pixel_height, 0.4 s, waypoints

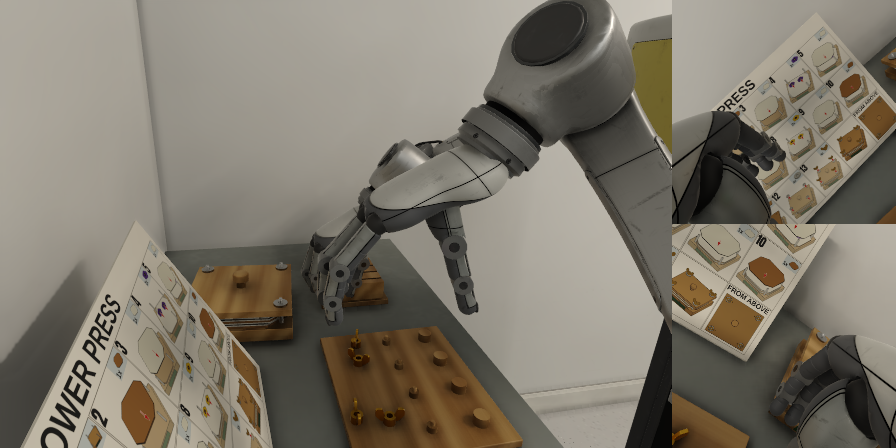R 6 349 654, -1 100 0, -99 -1 -14, 28, tips 15 28 134, 25 72 135, 7 73 135, -11 44 71. L 63 197 356, 0 100 0, 100 0 5, 104, tips 9 10 133, 25 -112 135, 6 -113 135, -11 -113 131. Base. Camera 454, 1 33 94, 100 -2 0

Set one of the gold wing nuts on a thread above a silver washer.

R358309081500505499499t500500500i500500500m500500500r500500500 B500500500
